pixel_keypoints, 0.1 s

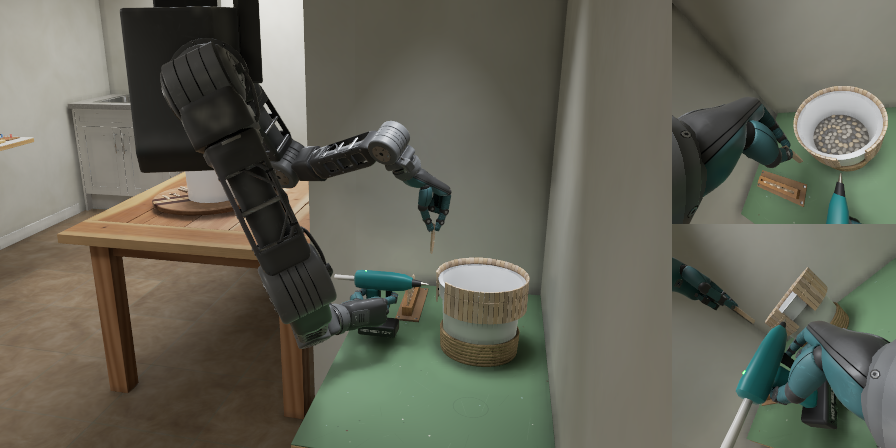R 94 160 1460, 24 -24 94, 97 8 -23, 34, tips 14 15 124, 14 84 125, 6 45 63, -10 43 56. L 223 3 1447, 3 96 26, -93 13 -35, 0, tips 15 -39 124, 17 -54 125, 6 -45 63, -10 -43 56. Camera 735, -2 -95 -31

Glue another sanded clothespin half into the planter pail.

R530630500531600499548603501t503511499i501489499m500500500r500500500 L602428472597508473605507473t502487495i502514494m500500500r500500500
